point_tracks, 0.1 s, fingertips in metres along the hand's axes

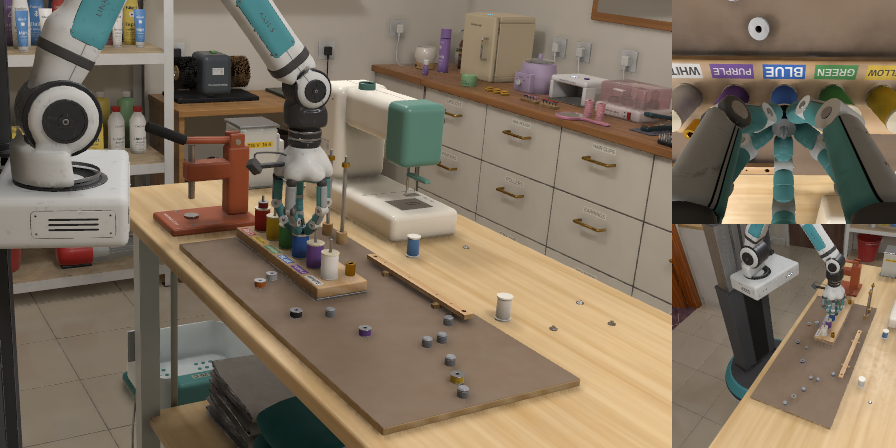R -63 1 1658, -5 95 31, 41 -26 87, 17, tips 0 -16 147, 16 -4 148, 10 14 147, -10 13 147, -16 -6 147. Camera 1410, 5 -95 -31
0: (302.9, 159.6, 1.621)
1: (296.0, 226.1, 1.641)
2: (305.0, 220.8, 1.674)
3 thumb: (0.000, -0.016, 0.147)
4 index: (0.016, -0.004, 0.148)
5 middle: (0.010, 0.014, 0.147)
6 ring: (-0.010, 0.013, 0.147)
7 little: (-0.016, -0.006, 0.147)

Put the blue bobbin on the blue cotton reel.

0: (302.9, 159.6, 1.620)
1: (295.9, 226.1, 1.641)
2: (305.0, 220.7, 1.674)
3 thumb: (0.000, -0.016, 0.146)
4 index: (0.017, -0.005, 0.147)
5 middle: (0.010, 0.015, 0.147)
6 ring: (-0.010, 0.014, 0.147)
7 little: (-0.017, -0.005, 0.146)
